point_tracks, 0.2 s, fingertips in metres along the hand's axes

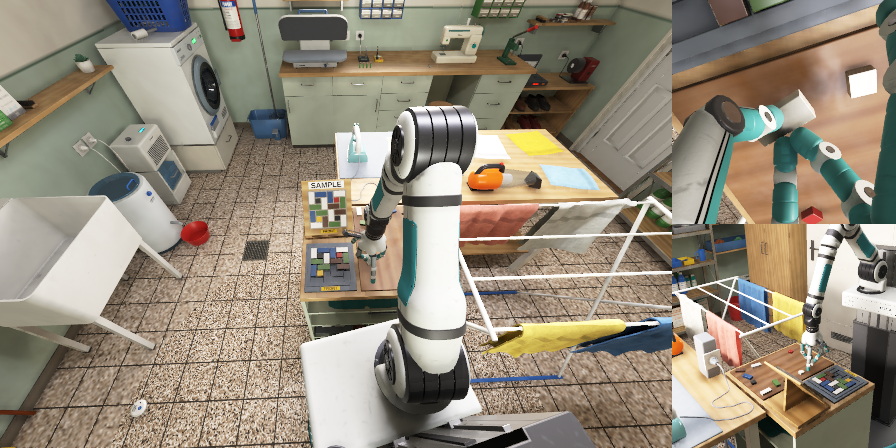R 130 129 949, 1 63 78, 94 -27 21, 10, tips 0 -15 146, 90 -29 145, 7 11 145, -6 11 146, -96 -31 142. Base. Camera 885, 0 -63 -78
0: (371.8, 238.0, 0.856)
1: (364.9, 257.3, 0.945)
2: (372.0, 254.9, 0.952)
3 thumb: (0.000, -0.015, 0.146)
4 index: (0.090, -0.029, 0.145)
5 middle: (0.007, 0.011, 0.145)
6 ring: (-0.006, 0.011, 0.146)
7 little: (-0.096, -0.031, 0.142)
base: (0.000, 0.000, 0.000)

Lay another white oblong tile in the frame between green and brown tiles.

0: (355.2, 241.3, 0.848)
1: (350.6, 259.5, 0.940)
2: (355.7, 258.6, 0.942)
3 thumb: (0.000, -0.002, 0.138)
5 middle: (0.002, 0.003, 0.140)
6 ring: (-0.001, 0.001, 0.140)
7 little: (-0.091, -0.029, 0.144)
